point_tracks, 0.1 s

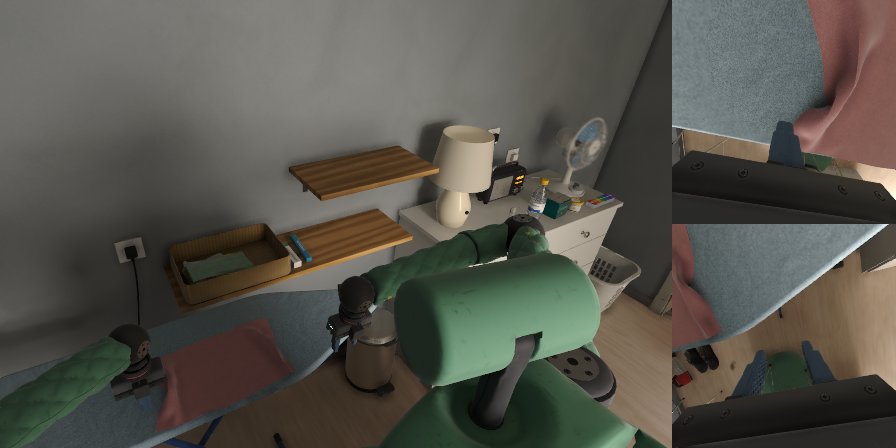R 23 327 1187, -13 75 65, 86 -23 45, 49. L -461 438 1050, -4 85 53, 86 -23 45, 0. Base. Camera 975, 4 -85 -53
0: (350.0, 315.2, 1.110)
1: (332.5, 346.4, 1.172)
2: (353.9, 337.5, 1.203)
10: (135.6, 370.0, 0.987)
11: (149.7, 401.4, 1.055)
12: (141.0, 404.8, 1.046)
base: (0.000, 0.000, 0.000)

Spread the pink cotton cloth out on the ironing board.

0: (350.0, 315.3, 1.110)
1: (332.5, 346.4, 1.172)
2: (353.9, 337.5, 1.203)
10: (131.4, 358.4, 1.007)
11: (145.6, 389.9, 1.075)
12: (137.0, 393.2, 1.066)
